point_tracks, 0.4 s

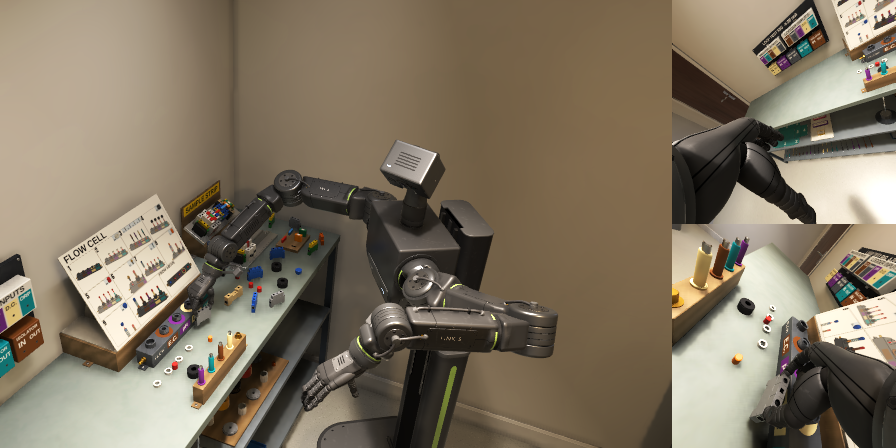R -412 266 1744, -8 87 49, -63 34 -70, 25, tips 12 12 105, 13 63 105, 6 37 58, -8 33 52, -17 33 47. L -10 338 1111, -8 86 50, 97 -4 22, 81, tips 13 10 103, 18 -89 104, 3 -90 105, -11 -90 102, -24 -88 86. Base. Camera 1193, 8 -87 -49
0: (200.1, 277.2, 1.685)
1: (207.3, 305.9, 1.760)
2: (195.7, 312.4, 1.728)
3: (0.012, 0.012, 0.105)
4: (0.013, 0.063, 0.105)
5: (0.006, 0.037, 0.058)
6: (-0.008, 0.033, 0.052)
7: (-0.017, 0.033, 0.047)
10: (334.8, 348.8, 1.051)
11: (354.6, 392.2, 1.122)
12: (304.6, 397.5, 1.100)
13: (0.013, 0.010, 0.103)
14: (0.018, -0.089, 0.104)
15: (0.003, -0.090, 0.105)
16: (-0.011, -0.090, 0.102)
17: (-0.024, -0.088, 0.086)
base: (0.000, 0.000, 0.000)

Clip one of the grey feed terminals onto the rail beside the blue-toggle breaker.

0: (201.1, 243.5, 1.645)
1: (206.7, 275.3, 1.715)
2: (198.3, 279.2, 1.694)
3: (0.014, 0.031, 0.101)
4: (0.015, 0.045, 0.101)
5: (0.006, 0.037, 0.055)
6: (-0.008, 0.033, 0.050)
7: (-0.017, 0.033, 0.045)
10: (335.0, 348.7, 1.051)
11: (354.7, 392.2, 1.122)
12: (304.8, 397.5, 1.100)
